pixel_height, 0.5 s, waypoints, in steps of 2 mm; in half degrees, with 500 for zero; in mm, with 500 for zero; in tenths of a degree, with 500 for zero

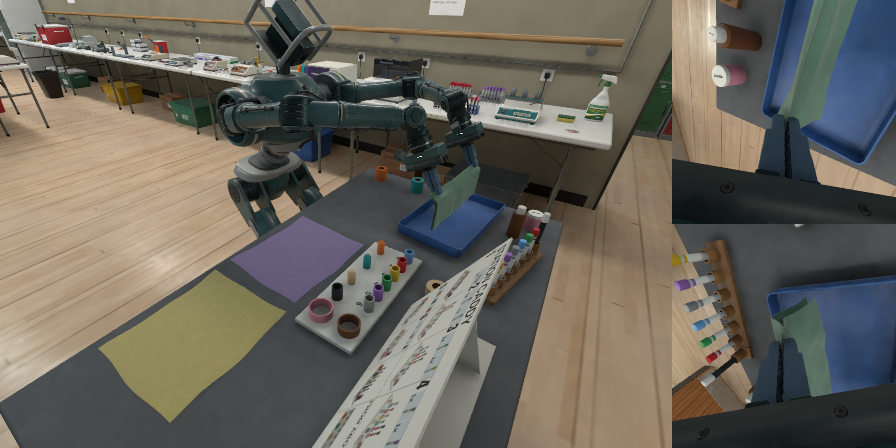R 285 427 833, 39 86 -33, -66 51 56, 2. L 452 426 1024, 39 86 -33, -65 51 56, 2. Base. Camera 1333, 1 55 84, 100 -1 0

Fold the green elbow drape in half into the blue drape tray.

R456200443492502490501 L492172444491503489498
